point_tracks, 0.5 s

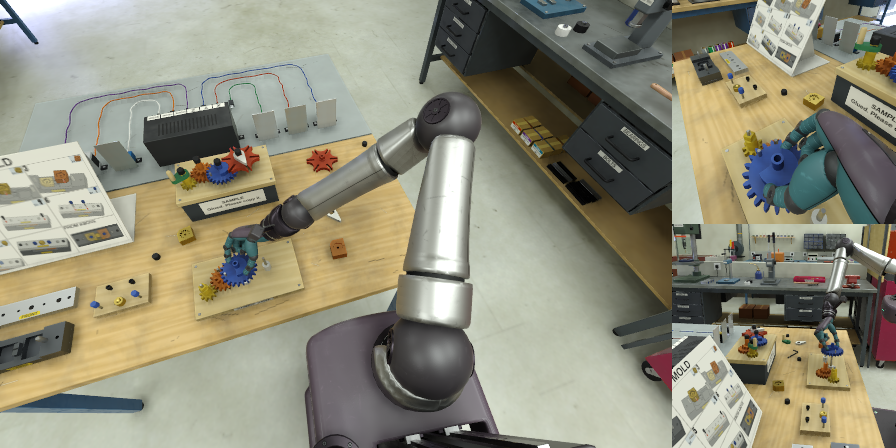R -253 103 776, -33 86 39, -84 -45 29, 29, tips 16 16 125, 15 75 125, 6 45 63, -10 43 56, -22 42 51. Base. Camera 836, 0 -53 -85
0: (246.5, 223.0, 0.729)
1: (243.8, 267.8, 0.769)
2: (229.5, 258.5, 0.783)
3: (0.016, 0.016, 0.125)
4: (0.015, 0.075, 0.125)
5: (0.006, 0.045, 0.063)
6: (-0.010, 0.043, 0.056)
7: (-0.022, 0.042, 0.051)
base: (0.000, 0.000, 0.000)

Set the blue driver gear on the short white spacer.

0: (246.6, 223.9, 0.733)
1: (241.8, 267.1, 0.775)
2: (231.9, 260.7, 0.784)
3: (0.017, 0.032, 0.122)
4: (0.017, 0.058, 0.122)
5: (0.006, 0.044, 0.064)
6: (-0.011, 0.043, 0.055)
7: (-0.021, 0.041, 0.051)
